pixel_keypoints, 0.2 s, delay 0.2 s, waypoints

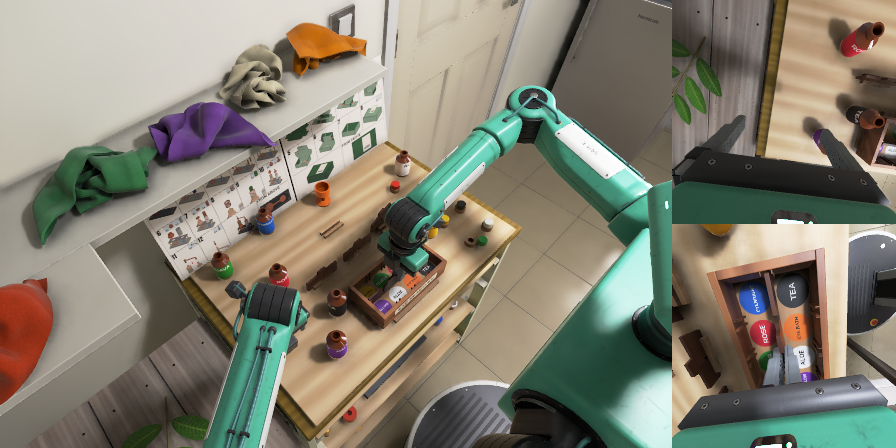R 151 121 1033, 3 62 79, 68 57 -47, 4. L -116 236 838, -9 51 86, 74 -54 40, 110. Base. Camera 953, -3 -62 -79

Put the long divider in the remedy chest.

R566530501553564506569582495 L438650500 B500500500
